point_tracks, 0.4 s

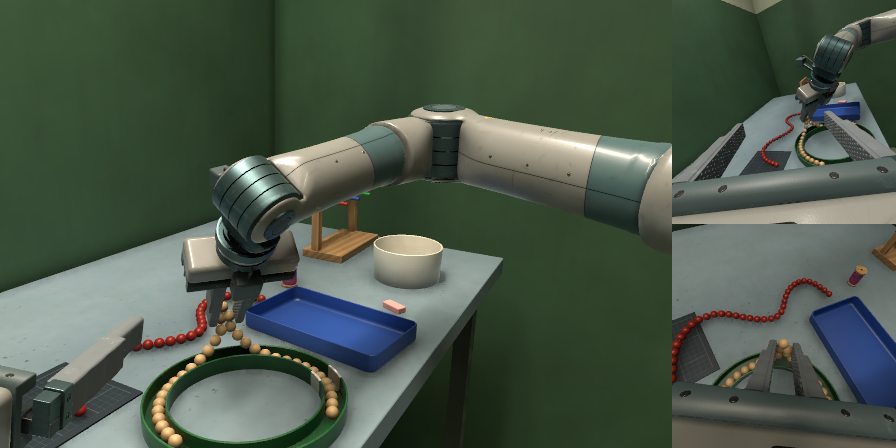R -152 123 770, -28 57 77, 92 -8 39, 25. L -237 77 462, 9 -19 98, 98 18 -6, 128. Camera 412, 3 -96 -27
0: (237.1, 267.9, 0.678)
1: (208.5, 314.9, 0.762)
2: (240.7, 310.2, 0.779)
10: (-67.0, 385.7, 0.345)
11: (134.5, 333.7, 0.458)
12: (-36.1, 299.0, 0.466)

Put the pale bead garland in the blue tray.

0: (236.5, 260.8, 0.675)
1: (211.5, 307.9, 0.761)
2: (237.2, 304.2, 0.774)
10: (-66.7, 386.0, 0.345)
11: (134.6, 333.9, 0.458)
12: (-35.9, 299.1, 0.466)
